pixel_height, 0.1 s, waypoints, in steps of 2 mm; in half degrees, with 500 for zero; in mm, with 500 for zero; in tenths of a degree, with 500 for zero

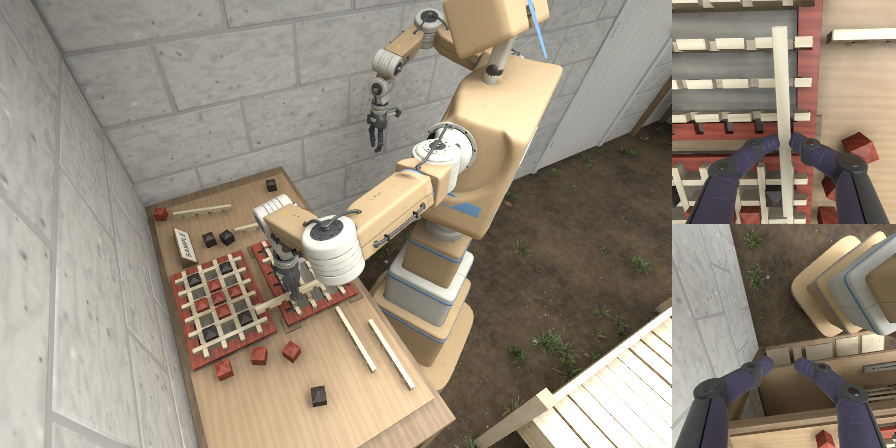R 157 737 1100, 0 100 0, 28 0 -96, 20, tips 0 -19 146, 0 18 147. L -114 816 509, -1 100 0, 49 1 -87, 6, tips 0 12 145, 0 -10 146. Base. Camera 1718, 1 73 69, 100 -1 0

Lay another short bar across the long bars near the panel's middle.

R374145490500500500501t500499500i500499500 L292269451500498499494t500483492i500525485 B500500500
